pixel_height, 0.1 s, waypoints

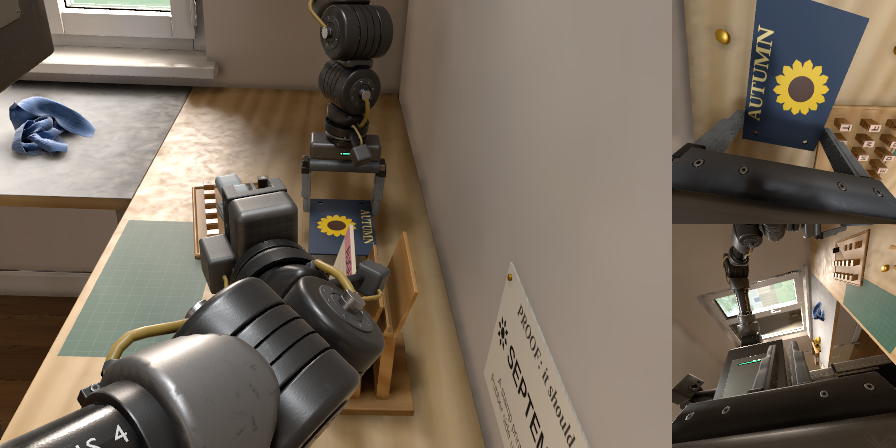R -86 285 483, -39 0 92, 0 100 0, 16. L 30 523 876, -1 100 0, -100 -1 -2, 104. Base. Camera 602, 2 54 84, 100 -4 0

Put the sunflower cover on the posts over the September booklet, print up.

R229198317500500500500 L343212058500500499486 B500500500
